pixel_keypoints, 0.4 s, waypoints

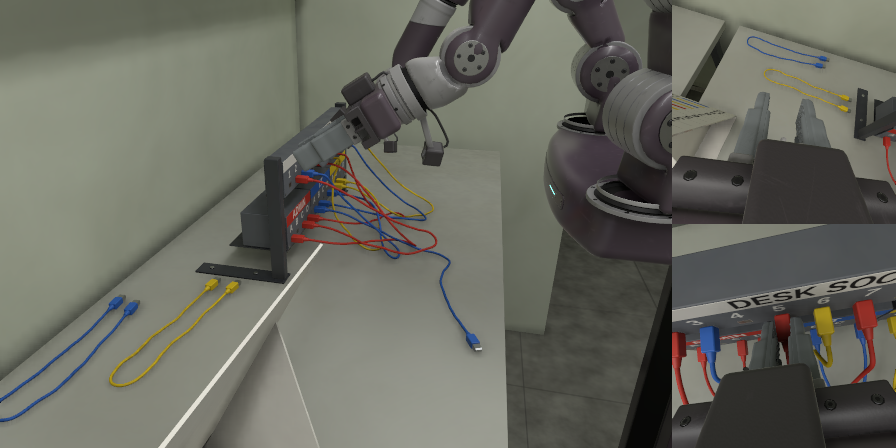R -27 -146 1191, -64 60 47, 26 -41 88, 14. L -34 -90 685, -83 46 31, 12 -40 91, 28. Base. Camera 563, -1 -91 -41

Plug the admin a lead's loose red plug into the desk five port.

R523346500483405496489396504 L549321503472387503466403503 B500500500
